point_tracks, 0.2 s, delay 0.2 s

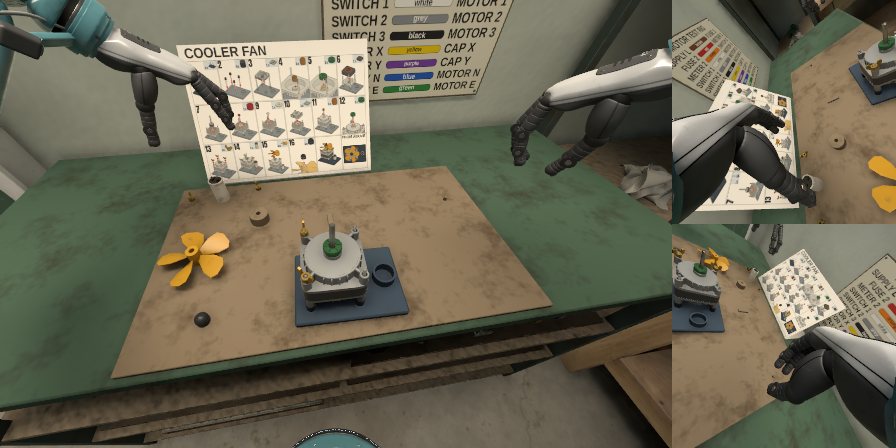R 288 -91 348, 0 67 75, -71 -52 47, 24, tips 15 28 125, 23 66 126, 6 67 126. L -238 -157 407, 0 67 74, -85 39 -36, 96, tips 15 12 123, 24 -106 124, 7 -106 125. Base. Head 0 48. Camera 400, 0 -67 -74
0: (608.3, 61.2, 0.258)
1: (555.6, 165.6, 0.337)
2: (521.6, 153.2, 0.358)
3: (0.015, 0.028, 0.125)
4: (0.023, 0.066, 0.126)
5: (0.006, 0.067, 0.126)
10: (151.7, 40.7, 0.318)
11: (152.7, 138.2, 0.387)
12: (226.7, 120.4, 0.428)
13: (0.015, 0.012, 0.123)
14: (0.024, -0.106, 0.124)
15: (0.007, -0.106, 0.125)
base: (0.000, 0.000, 0.000)
head: (0.000, 0.838)

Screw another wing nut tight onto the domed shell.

3: (0.015, 0.027, 0.125)
10: (168.8, 53.5, 0.341)
11: (172.9, 141.5, 0.414)
12: (231.1, 127.7, 0.446)
13: (0.015, -0.004, 0.124)
14: (0.024, -0.091, 0.125)
15: (0.006, -0.095, 0.125)
